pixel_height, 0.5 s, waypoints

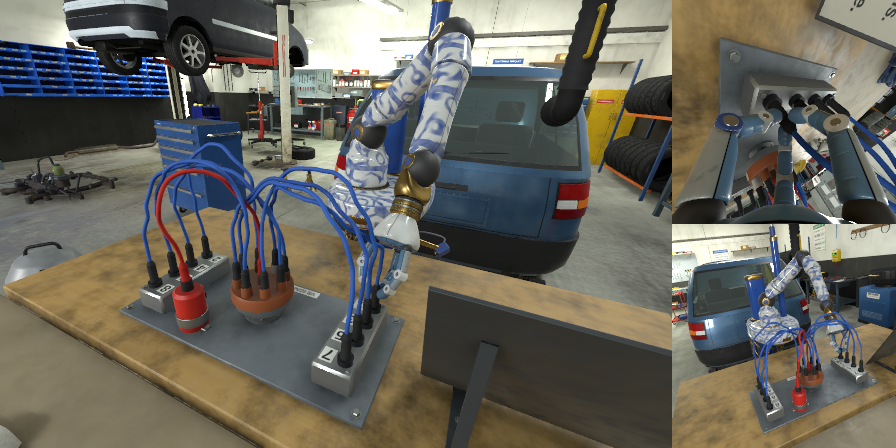R 90 338 474, -33 82 -47, -50 -57 -65, 11, tips 0 -11 143, 11 8 145, -13 9 145. Base. Camera 432, 1 39 92, 100 -3 0

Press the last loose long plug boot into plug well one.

R377292089500500500489t500499500i500500500m500500500 B500500500
